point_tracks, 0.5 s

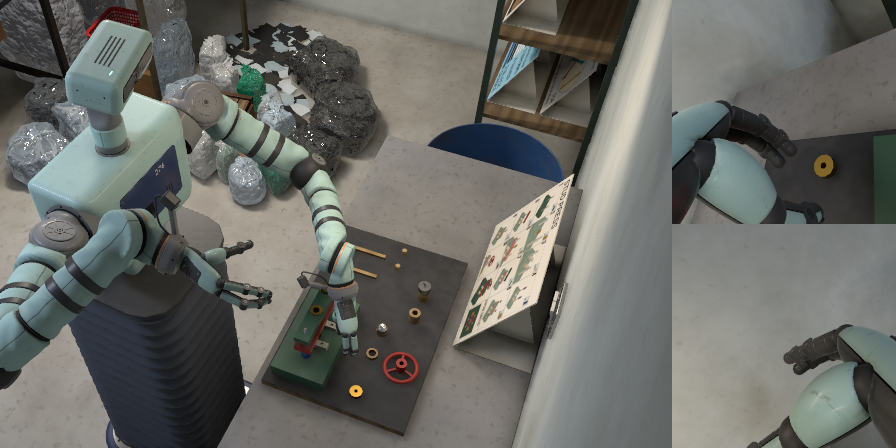R -123 71 1196, 89 -6 45, 33 77 -55, 81, tips 13 -10 103, 18 89 104, 3 90 105. L 18 259 1716, -2 66 75, -34 -72 61, 40, tips 13 -13 104, 20 -66 106, 5 -66 105. Base. Camera 1608, 1 -66 -75
0: (178.7, 276.6, 1.142)
1: (246.5, 243.6, 1.224)
2: (264.3, 296.0, 1.169)
3: (0.013, -0.010, 0.103)
4: (0.018, 0.089, 0.104)
5: (0.003, 0.090, 0.105)
10: (345.0, 309.0, 1.626)
11: (338.5, 329.2, 1.735)
12: (347.9, 351.2, 1.698)
13: (0.013, -0.013, 0.104)
14: (0.020, -0.066, 0.106)
15: (0.005, -0.066, 0.105)
base: (0.000, 0.000, 0.000)

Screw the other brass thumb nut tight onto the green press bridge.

0: (178.3, 276.5, 1.142)
1: (246.1, 243.5, 1.224)
2: (264.0, 295.9, 1.168)
10: (350.8, 347.1, 1.639)
11: (343.7, 365.2, 1.747)
12: (354.1, 387.3, 1.711)
